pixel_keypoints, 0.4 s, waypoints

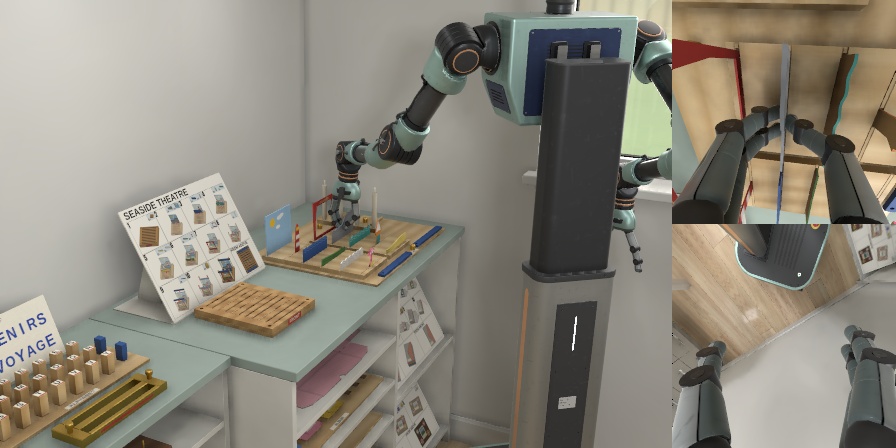R 765 94 2260, 0 95 32, -54 -27 80, 126, tips 0 -75 146, 12 74 147, -12 74 147. L 22 4 2544, -9 93 37, 88 25 -40, 0, tips 0 7 145, 12 -7 147, -12 -7 147. Base. Camera 882, 0 -95 -32

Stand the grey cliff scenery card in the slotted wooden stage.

R782487500t500500500i500500500m500500500 L509430495t500471480i500525486m500525486 B500500500
